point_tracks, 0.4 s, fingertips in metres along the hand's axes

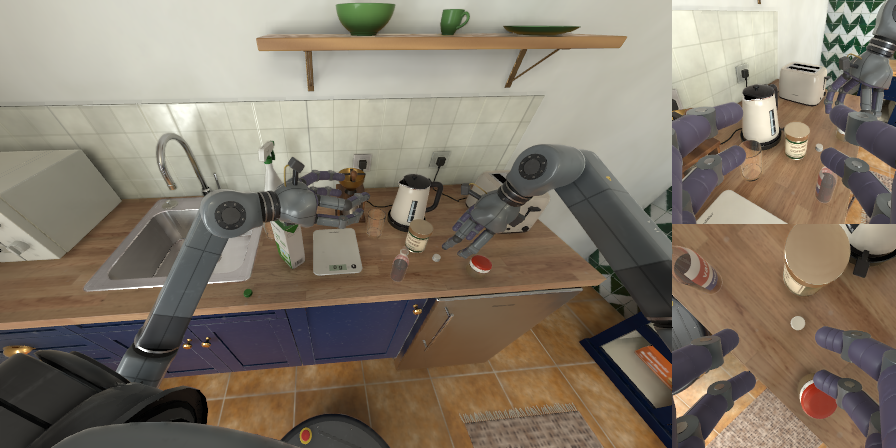R 355 43 640, -18 58 80, 62 -56 55, 67, tips 22 -49 176, 22 37 176, -22 37 176, -22 -37 176. L 28 -70 533, 83 -19 53, 53 57 -63, 76, tips 22 49 176, 22 -46 176, -22 -46 176, -22 46 176. Camera 609, 0 -74 -67
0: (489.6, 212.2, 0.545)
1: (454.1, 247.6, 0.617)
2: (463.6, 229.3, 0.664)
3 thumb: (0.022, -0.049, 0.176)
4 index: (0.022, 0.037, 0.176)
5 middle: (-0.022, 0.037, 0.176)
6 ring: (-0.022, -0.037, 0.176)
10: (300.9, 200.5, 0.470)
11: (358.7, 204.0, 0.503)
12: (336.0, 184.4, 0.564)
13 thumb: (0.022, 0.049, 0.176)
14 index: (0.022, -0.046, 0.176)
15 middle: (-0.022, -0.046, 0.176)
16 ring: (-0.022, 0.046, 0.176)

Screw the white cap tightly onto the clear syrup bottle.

0: (463.5, 220.8, 0.637)
1: (445.9, 254.2, 0.701)
2: (450.2, 242.3, 0.738)
3 thumb: (0.022, -0.029, 0.176)
4 index: (0.022, 0.029, 0.176)
5 middle: (-0.022, 0.029, 0.176)
6 ring: (-0.022, -0.029, 0.176)
10: (322.3, 242.4, 0.522)
11: (372.9, 242.7, 0.555)
12: (353.1, 222.5, 0.611)
13 thumb: (0.022, 0.045, 0.176)
14 index: (0.022, -0.044, 0.176)
15 middle: (-0.022, -0.044, 0.176)
16 ring: (-0.022, 0.044, 0.176)
